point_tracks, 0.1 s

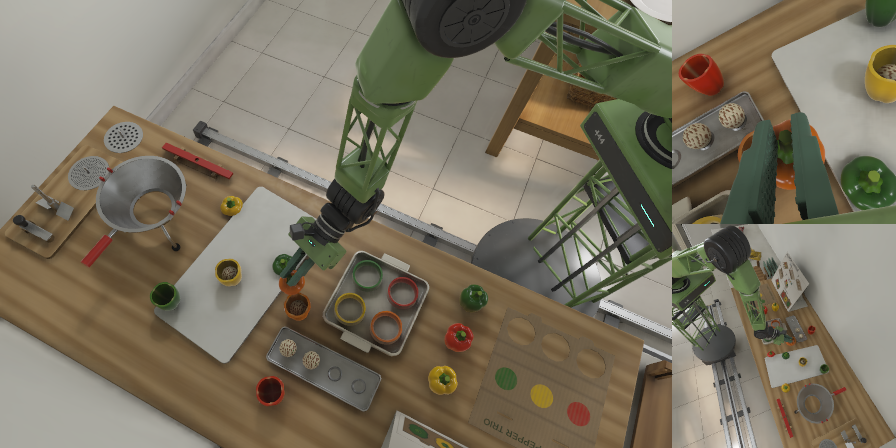R -107 124 980, -60 75 27, -68 -66 32, 14. Base. Camera 1055, 1 -44 -90
0: (318.2, 239.4, 0.948)
1: (290.1, 286.6, 0.975)
2: (279.9, 275.6, 0.985)
base: (0.000, 0.000, 0.000)

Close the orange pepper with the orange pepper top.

0: (321.5, 251.3, 0.933)
1: (292.5, 298.6, 0.960)
2: (282.8, 288.0, 0.970)
